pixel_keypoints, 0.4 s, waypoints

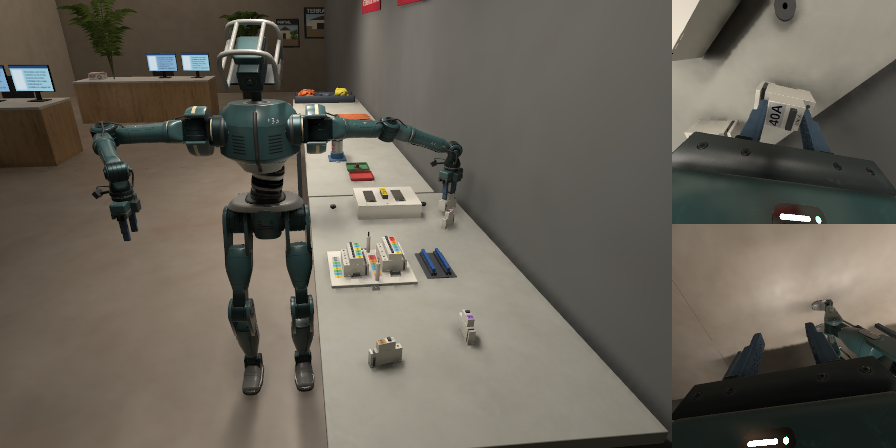R -675 29 1390, 0 90 43, -8 -43 90, 58. L 499 -126 1873, 1 90 43, 78 -27 56, 43. Base. Camera 752, 0 -91 -42

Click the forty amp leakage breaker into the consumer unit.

R288461500291519500299504500 L609393464610433461601436468 B500500500
